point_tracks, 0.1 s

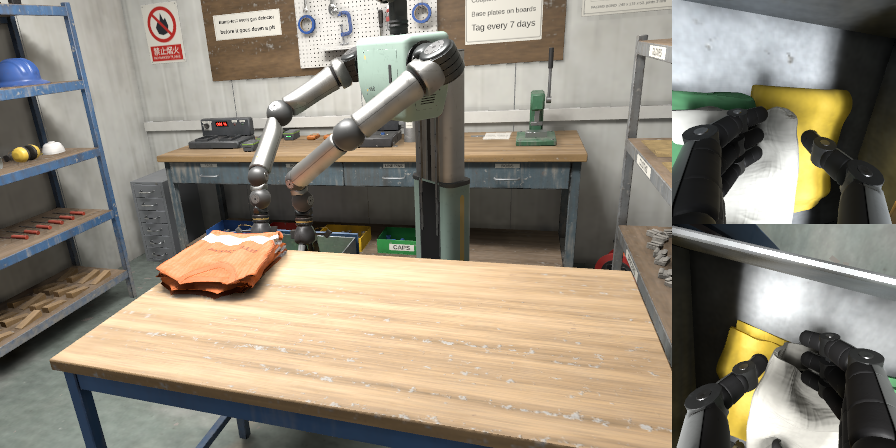R -269 140 1891, 2 99 10, 3 -10 99, 33, tips 0 -26 145, 23 24 147, 0 25 147, -23 24 147. L -102 151 1828, 6 99 11, -34 12 -93, 37, tips 0 27 145, 23 -25 146, 0 -28 146, -23 -29 146. Base. Camera 1449, -8 -94 -33
0: (260.3, 228.7, 1.879)
1: (260.1, 262.7, 1.865)
2: (262.6, 260.2, 1.918)
3: (0.000, -0.026, 0.145)
4: (0.023, 0.024, 0.147)
5: (0.000, 0.025, 0.147)
6: (-0.023, 0.024, 0.147)
10: (304.0, 232.0, 1.815)
11: (303.0, 267.3, 1.801)
12: (309.3, 264.1, 1.854)
13: (0.000, 0.027, 0.145)
14: (0.023, -0.025, 0.146)
15: (0.000, -0.028, 0.146)
16: (-0.023, -0.029, 0.146)
base: (0.000, 0.000, 0.000)

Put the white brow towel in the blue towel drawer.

0: (260.4, 228.6, 1.885)
1: (259.3, 262.4, 1.863)
2: (262.4, 260.7, 1.917)
4: (0.023, 0.025, 0.147)
5: (0.000, 0.025, 0.146)
6: (-0.023, 0.025, 0.147)
10: (305.0, 232.2, 1.821)
11: (302.9, 267.3, 1.798)
12: (309.4, 265.1, 1.854)
15: (0.000, -0.030, 0.146)
16: (-0.023, -0.031, 0.146)
